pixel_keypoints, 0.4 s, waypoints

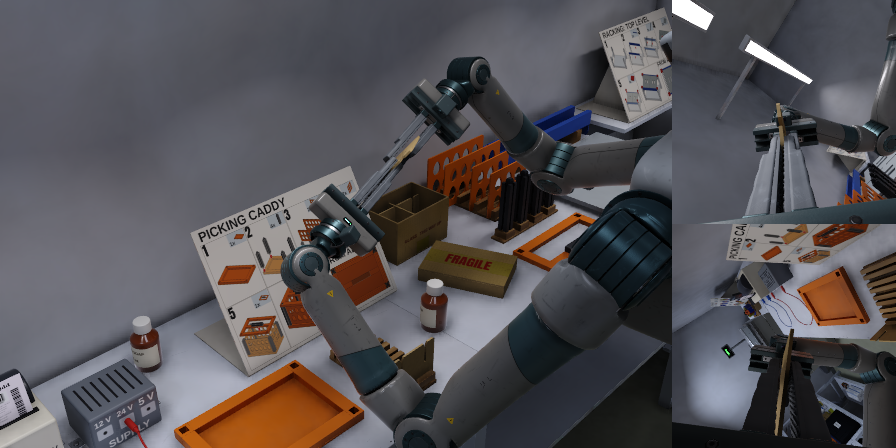R 111 -121 1440, -61 70 -38, 72 69 10, 12. L 103 -103 1384, 60 -69 40, 73 68 8, 3. Base. Camera 985, -3 -87 -49

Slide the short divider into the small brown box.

R593342500553397500560408499 L516480499565428501546400499 B500500500
